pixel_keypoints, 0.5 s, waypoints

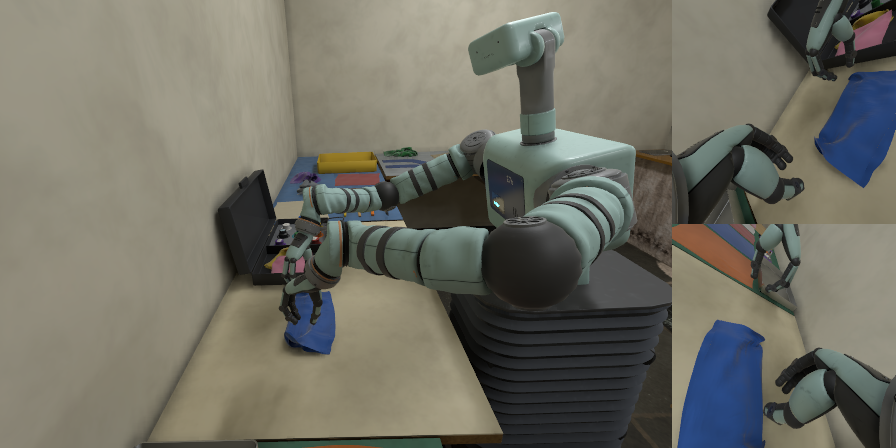R -90 137 884, 6 92 39, -65 33 -69, 23, tips 13 22 104, 17 57 105, 3 57 105. L -62 185 689, 6 93 37, 94 7 -33, 22, tips 13 -22 104, 17 -57 105, 4 -57 105. Base. Camera 548, -4 -93 -38

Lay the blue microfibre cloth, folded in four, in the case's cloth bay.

R472530468477591470475603466t500500500i500501500m500500500 L508555379520649386501641392i500500500m500500500 B500500500
